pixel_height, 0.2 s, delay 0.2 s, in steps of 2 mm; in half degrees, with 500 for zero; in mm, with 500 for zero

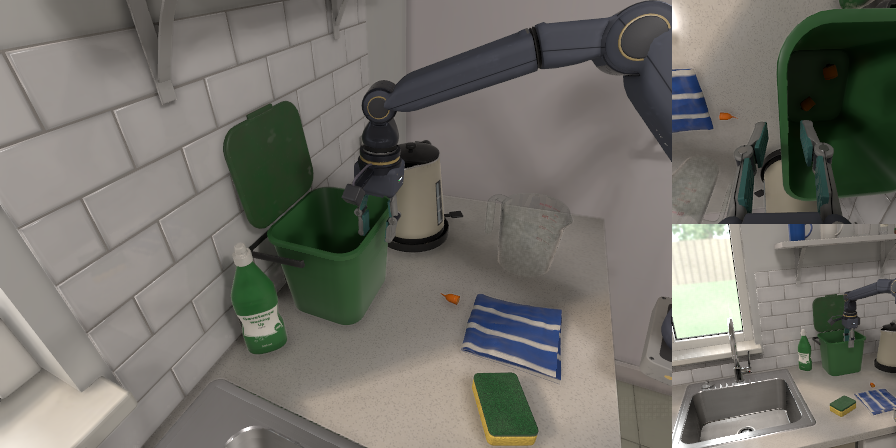R 36 387 571, -7 100 3, -89 -7 46, 38. Camera 1477, -5 54 84, 100 10 0

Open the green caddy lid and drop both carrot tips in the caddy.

R376231541500500500462
